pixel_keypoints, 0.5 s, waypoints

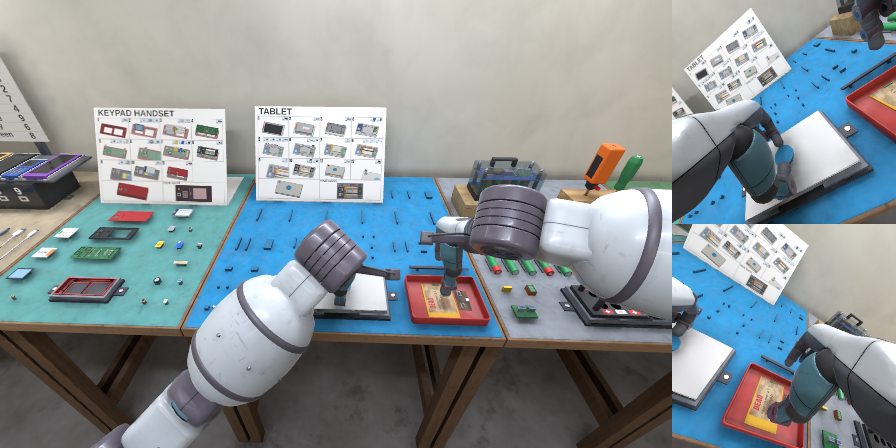R 223 95 640, 1 77 64, 12 -63 76, 49, tips 21 11 153, 22 105 154, 9 54 93. L 10 139 688, -3 75 66, -3 66 -75, 16, tips 24 -32 133, 26 -83 136, 9 -55 83. Base. Camera 556, 0 -80 -60

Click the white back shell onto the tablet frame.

R619501502608583504603551497t501500500i500500500m500500500 L506534501503602497504579504t500505500i500495500 B500500500
